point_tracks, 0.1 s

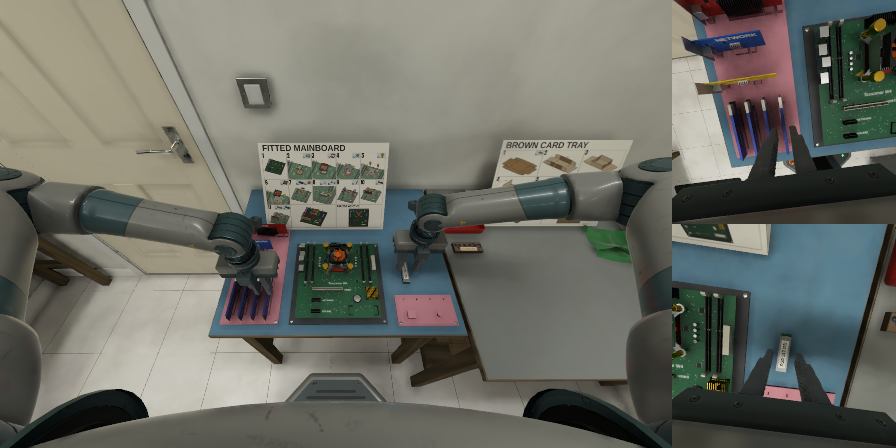R 222 134 761, 0 61 79, 100 1 -1, 40. L -200 180 674, 0 62 79, 100 -1 0, 22. Base. Head 0 52. Camera 720, 0 -61 -79
0: (416.1, 245.0, 0.666)
1: (396.5, 265.8, 0.761)
2: (415.8, 266.0, 0.761)
10: (250.6, 267.7, 0.579)
11: (270.2, 288.1, 0.674)
12: (255.0, 288.2, 0.674)
base: (0.000, 0.000, 0.000)
head: (-0.001, 0.906)

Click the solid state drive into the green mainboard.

0: (414.2, 248.3, 0.679)
1: (395.1, 268.3, 0.775)
2: (414.1, 268.5, 0.774)
10: (250.6, 267.7, 0.579)
11: (270.1, 288.1, 0.674)
12: (255.0, 288.2, 0.674)
